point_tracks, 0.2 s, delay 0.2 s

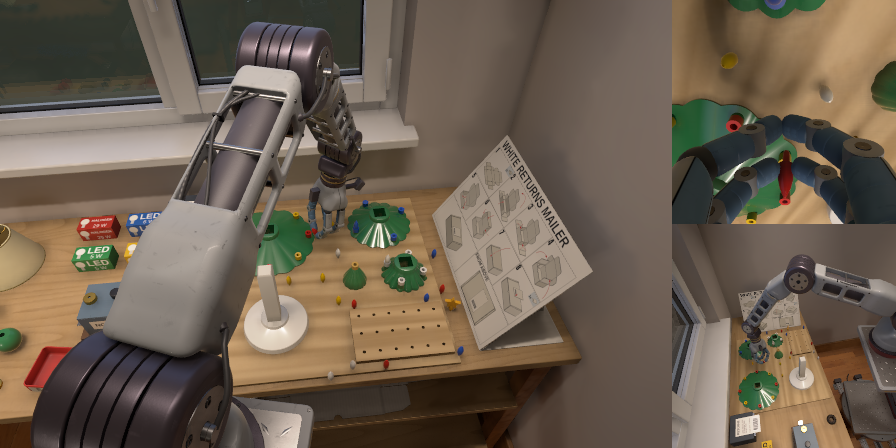R -32 11 1114, -16 74 66, 49 64 -59, 0, tips 18 -7 146, 18 6 146, -18 13 147, -18 -11 147. Base. Camera 908, -2 -69 -73
0: (329.6, 189.8, 1.035)
1: (320.4, 224.8, 1.120)
2: (324.1, 229.9, 1.108)
3: (0.018, -0.007, 0.146)
4: (0.018, 0.006, 0.146)
5: (-0.018, 0.013, 0.147)
6: (-0.018, -0.011, 0.147)
base: (0.000, 0.000, 0.000)

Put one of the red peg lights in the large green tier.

0: (336.4, 187.0, 1.093)
1: (315.4, 219.8, 1.164)
2: (318.1, 225.0, 1.152)
3: (0.018, -0.005, 0.145)
4: (0.018, 0.002, 0.144)
5: (-0.018, 0.007, 0.144)
6: (-0.018, -0.006, 0.145)
